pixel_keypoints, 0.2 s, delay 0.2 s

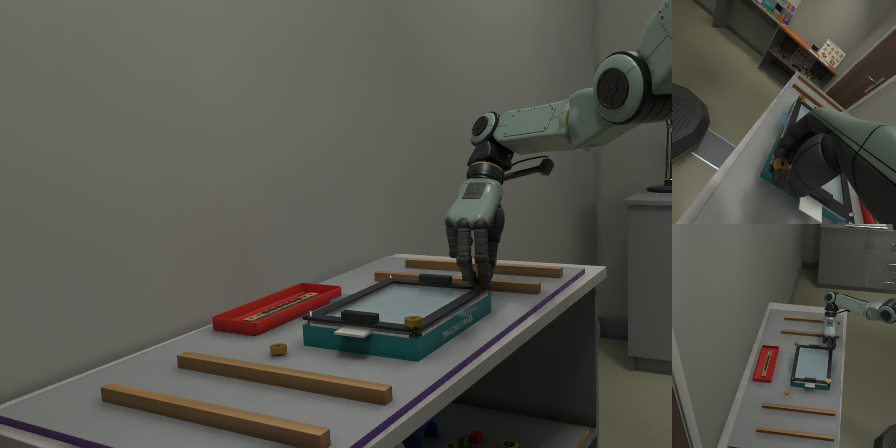R 252 86 1288, 7 99 14, -56 15 -81, 15, tips 19 39 148, 31 72 149, 9 74 149, -14 52 67. Base. Camera 370, -6 -99 -15

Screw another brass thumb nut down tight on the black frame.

R642470498649572491640574506t502517495i498493498m500491496r500500500 B500500500
